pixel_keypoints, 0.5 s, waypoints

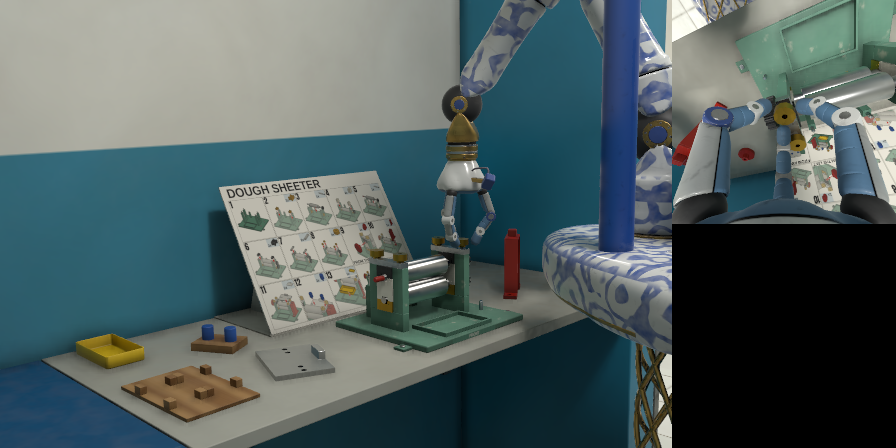R 239 27 1450, 2 99 15, -99 0 13, 33, tips 0 -25 147, 21 12 147, -22 12 146. Base. Camera 407, -3 -99 -15

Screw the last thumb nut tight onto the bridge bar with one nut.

R624426498629516515619522482t500500499i499499499m500500500 B500499500
